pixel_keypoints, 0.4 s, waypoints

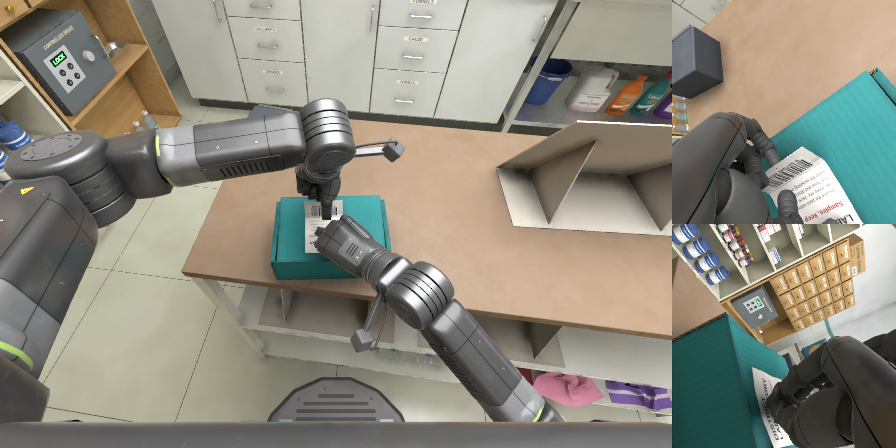R -12 37 606, -18 -6 98, -80 -57 -18, 0, tips 16 49 121, 23 53 126, 7 48 124, -10 44 55, -22 42 51. L -22 -24 618, -7 80 60, 11 60 -79, 11, tips 18 -31 106, 17 -70 109, 6 -44 72, -10 -41 63, -22 -40 57. Base. Head 0 55. Camera 1454, 0 -57 -82

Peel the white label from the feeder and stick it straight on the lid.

R504546517498537514490528515t503525485i496480491m498486491r500499500l501500500 L490358468487455476487445470t500500500i501505497m500500502r500500502l500500501
